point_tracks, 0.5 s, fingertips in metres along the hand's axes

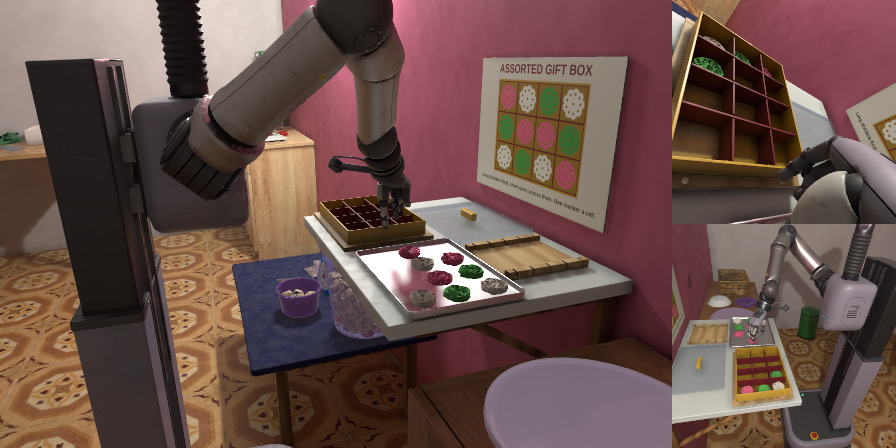R 110 -11 995, 4 95 32, 46 -30 83, 29, tips 12 10 105, 12 68 105, 5 36 62, -8 34 55. Base. Camera 382, -4 -95 -32
0: (390.0, 158.1, 0.956)
1: (385.4, 221.1, 0.974)
2: (394.5, 213.9, 1.015)
3 thumb: (0.012, 0.010, 0.105)
4 index: (0.012, 0.068, 0.105)
5 middle: (0.005, 0.036, 0.062)
6 ring: (-0.008, 0.034, 0.055)
base: (0.000, 0.000, 0.000)

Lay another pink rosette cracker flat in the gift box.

0: (409.0, 171.3, 0.916)
1: (404.0, 236.8, 0.934)
2: (412.5, 228.6, 0.975)
3 thumb: (0.012, 0.011, 0.105)
6 ring: (-0.008, 0.034, 0.056)
